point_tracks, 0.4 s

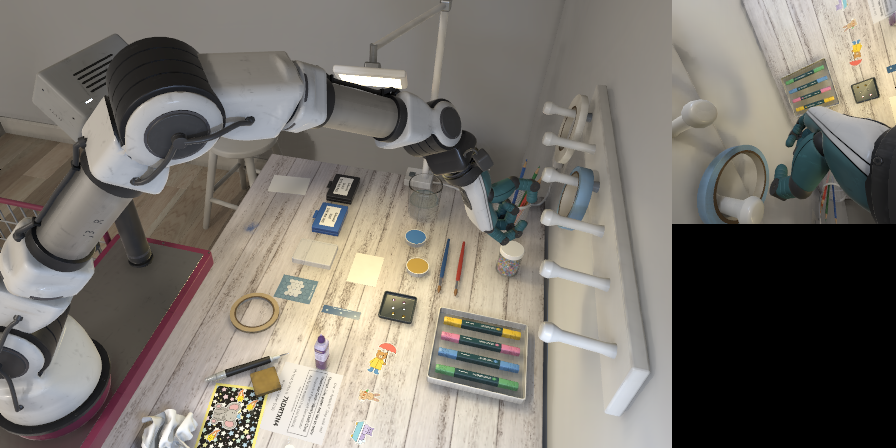R 315 -20 882, 96 4 29, -18 88 44, 18, tips 17 24 107, 17 70 107, 6 43 74, -10 40 66. Camera 900, -1 -74 -68
0: (465.0, 206.5, 0.847)
1: (535.4, 199.9, 0.873)
2: (527.5, 220.9, 0.890)
3: (0.017, 0.024, 0.107)
4: (0.017, 0.070, 0.107)
5: (0.006, 0.043, 0.074)
6: (-0.010, 0.040, 0.066)

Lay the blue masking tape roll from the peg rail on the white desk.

0: (494.7, 215.6, 0.838)
1: (565.2, 208.3, 0.864)
2: (556.8, 229.4, 0.880)
3: (0.018, 0.024, 0.106)
6: (-0.010, 0.040, 0.065)
